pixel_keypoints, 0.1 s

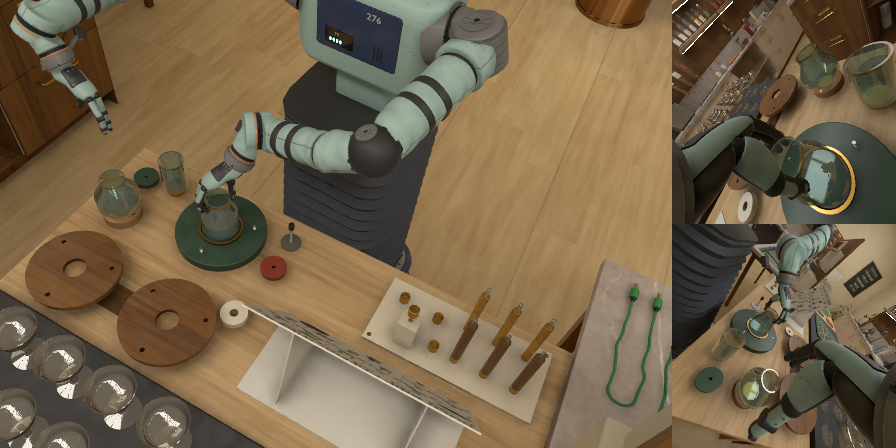R -513 -229 1239, -8 61 78, 73 58 -38, 81, tips 13 -10 103, 18 89 104, 3 90 105. L -258 -50 1272, -8 61 79, 85 -37 37, 48, tips 13 -8 105, 18 -69 105, 3 -69 106. Base. Camera 1115, 8 -61 -79

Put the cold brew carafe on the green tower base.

R244268500t500500500 L376409502393460500370473504t501478497i499515498m500509499 B500500500
